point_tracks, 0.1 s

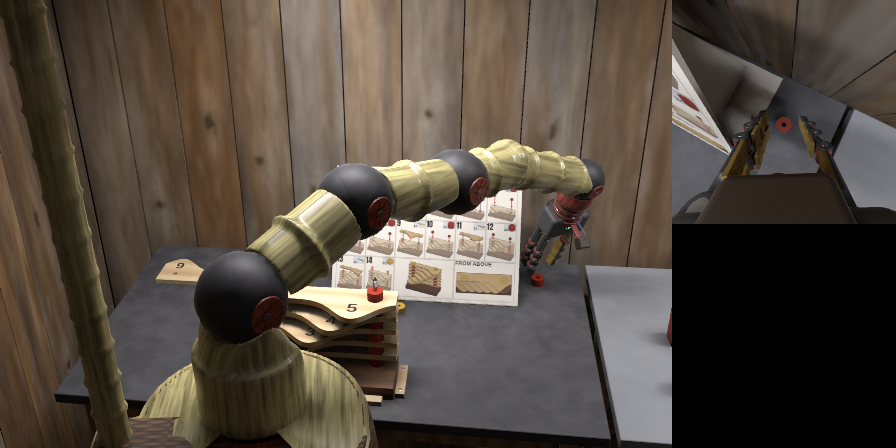R 468 82 1830, -11 62 77, 94 -19 29, 49. Camera 1015, -4 -88 -47
0: (557.4, 226.2, 1.737)
1: (527.0, 261.8, 1.820)
2: (553.1, 255.8, 1.840)

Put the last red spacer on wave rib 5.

0: (556.6, 232.5, 1.744)
1: (526.3, 267.8, 1.827)
2: (552.4, 261.7, 1.846)
